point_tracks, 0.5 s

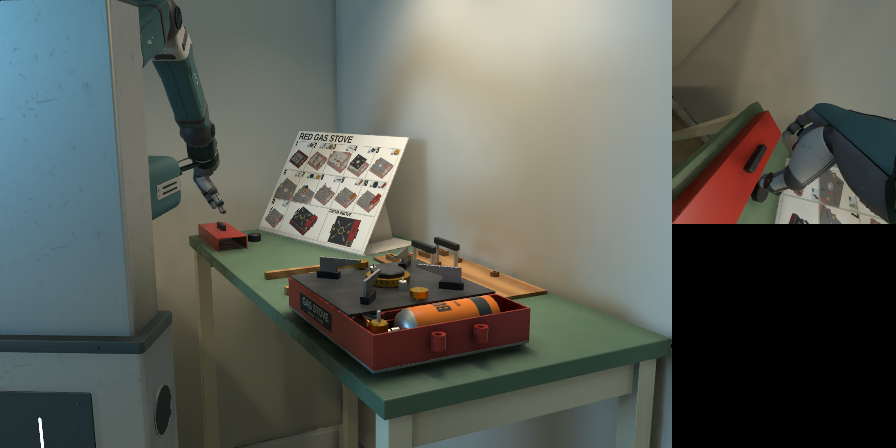R -299 -45 1756, 37 87 33, -42 -16 89, 44, tips 15 6 124, 16 87 125, 6 43 74. Base. Camera 383, -1 -98 -19
0: (195.5, 162.5, 1.716)
1: (219.6, 207.0, 1.727)
2: (213.0, 203.4, 1.784)
3: (0.015, 0.006, 0.124)
4: (0.016, 0.087, 0.125)
5: (0.006, 0.043, 0.074)
base: (0.000, 0.000, 0.000)

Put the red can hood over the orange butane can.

0: (197.2, 169.1, 1.718)
1: (221.4, 213.6, 1.730)
2: (214.6, 209.6, 1.787)
5: (0.006, 0.044, 0.074)
